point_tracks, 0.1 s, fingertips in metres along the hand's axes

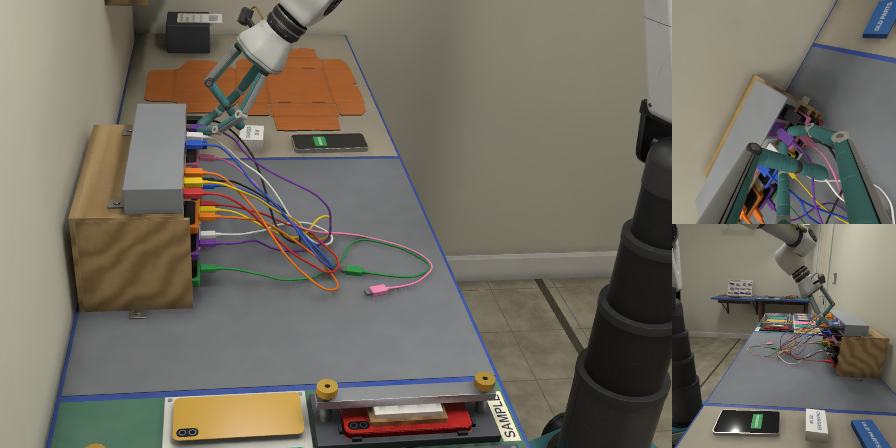R -221 -161 1377, -67 67 33, 74 53 42, 40, tips 0 53 154, 12 6 199, -12 6 199. Base. Camera 1596, 5 -86 -50
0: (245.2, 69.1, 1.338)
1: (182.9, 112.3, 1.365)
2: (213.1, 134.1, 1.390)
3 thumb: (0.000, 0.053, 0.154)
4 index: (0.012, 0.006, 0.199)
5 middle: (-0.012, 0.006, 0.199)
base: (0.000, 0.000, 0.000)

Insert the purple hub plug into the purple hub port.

0: (242.8, 68.9, 1.337)
1: (184.1, 114.6, 1.367)
2: (206.6, 131.0, 1.386)
4 index: (-0.006, 0.000, 0.192)
5 middle: (0.006, 0.000, 0.192)
